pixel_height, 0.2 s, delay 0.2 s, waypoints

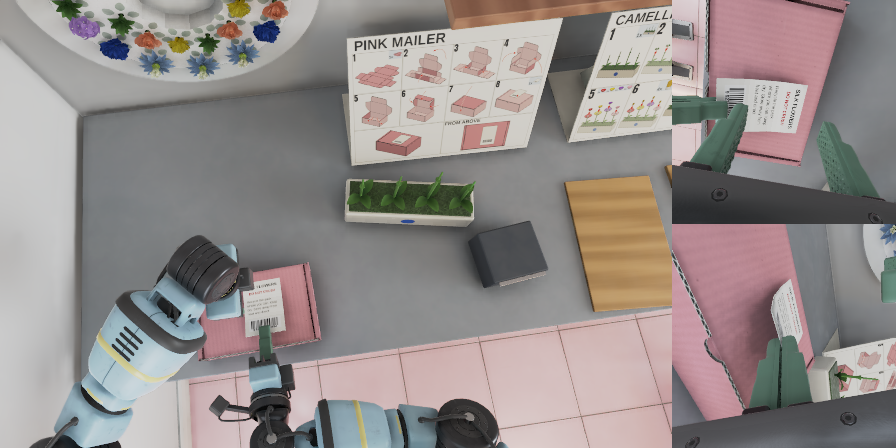R -130 898 38, -16 46 87, -6 -89 46, 0. L -173 821 109, 0 100 -1, -14 1 99, 60. Base. Camera 1015, 0 96 27, 100 0 0

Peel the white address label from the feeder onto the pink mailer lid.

R266336097500500500501 L235290194500501499500 B500500500
